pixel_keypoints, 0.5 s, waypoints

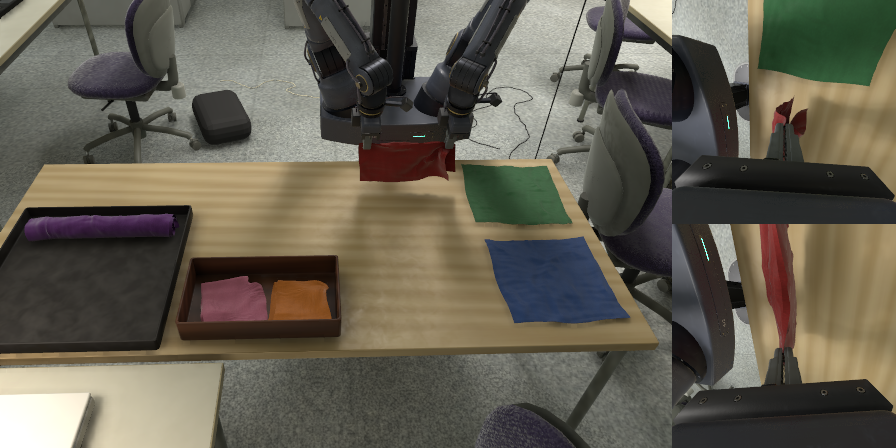R 82 -213 1385, -2 56 83, 3 83 -55, 2. L 301 -216 1391, -2 55 83, 3 83 -55, 2. Base. Camera 927, 1 -74 -67

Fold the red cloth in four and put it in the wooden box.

R534329500530376498530381502 L622328500612380502612375499 B500476500
